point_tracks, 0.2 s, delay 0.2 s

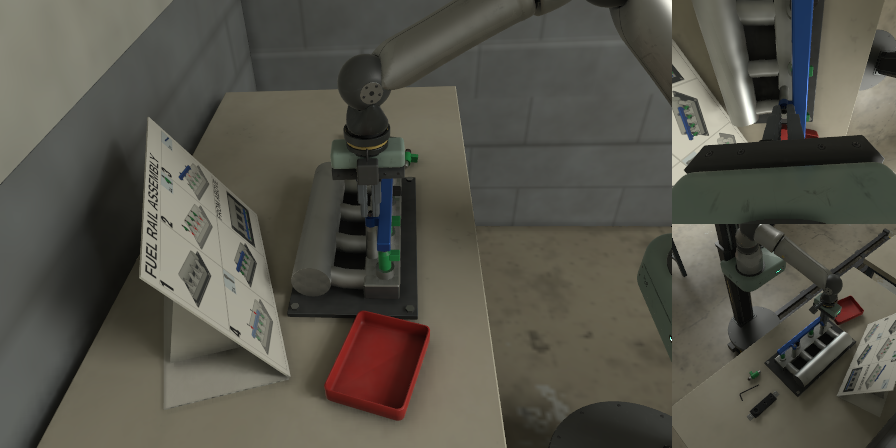R 56 -26 942, 7 77 63, 100 -2 -9, 8. Camera 729, -8 -77 -63
0: (366.4, 144.5, 0.866)
1: (360.6, 207.2, 0.943)
2: (377.4, 206.8, 0.940)

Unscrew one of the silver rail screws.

0: (366.9, 144.3, 0.866)
1: (366.3, 209.9, 0.936)
2: (373.6, 203.5, 0.948)
